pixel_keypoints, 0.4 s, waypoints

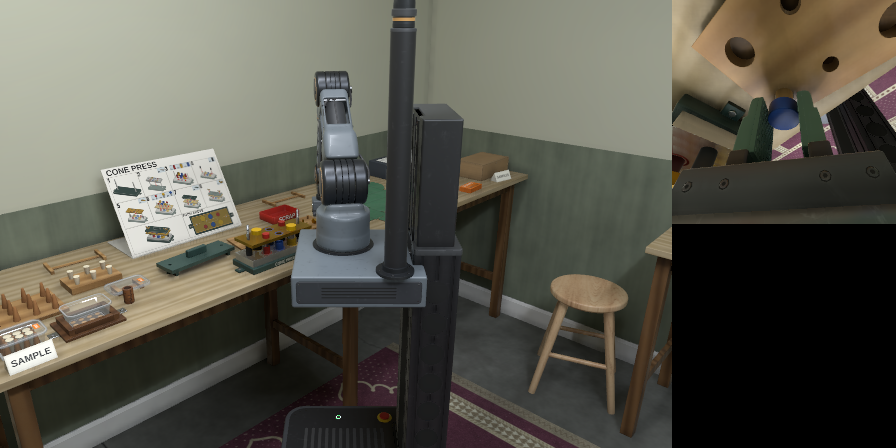R -30 12 1881, 1 93 36, 99 -5 10, 26. Base. Camera 733, -1 -94 -35

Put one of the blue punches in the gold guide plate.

R484409471481462473488462471 B500500500
